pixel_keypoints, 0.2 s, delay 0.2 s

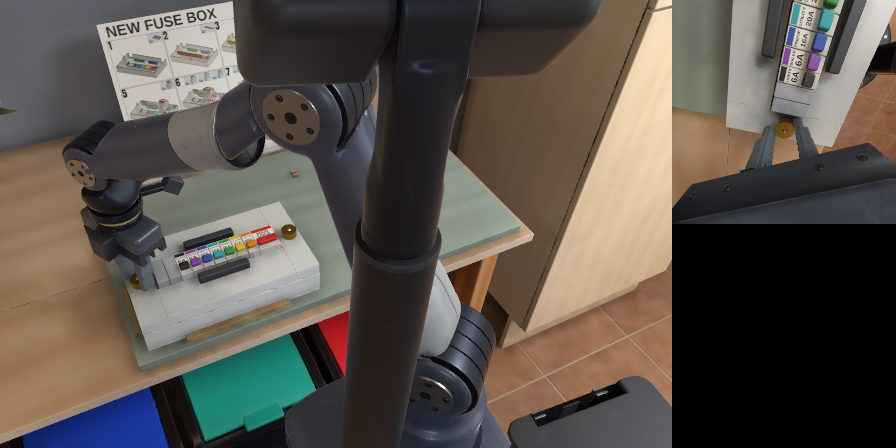R -295 77 930, -2 72 69, 83 40 -39, 29. Camera 806, 3 -72 -70

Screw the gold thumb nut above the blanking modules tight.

R284489502297572496306581508
